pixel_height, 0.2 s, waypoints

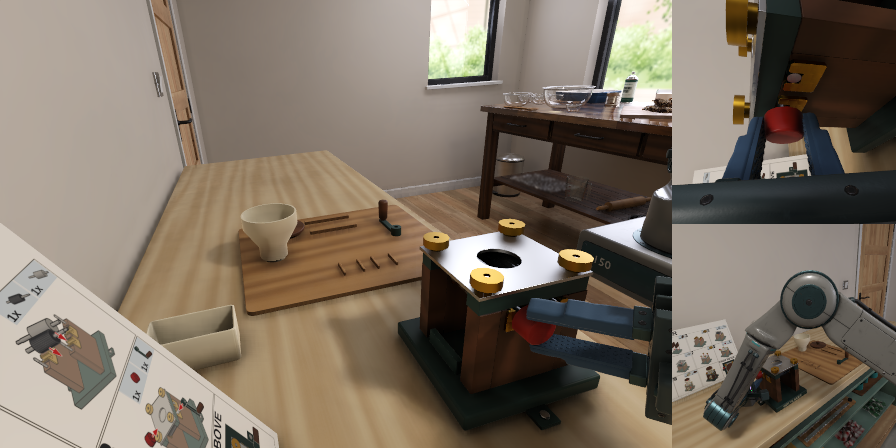R 179 227 269, -78 16 60, 25 97 7, 30. Base. Camera 342, -2 39 92, 100 6 0

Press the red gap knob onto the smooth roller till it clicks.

R546328115500500500490 B500500500
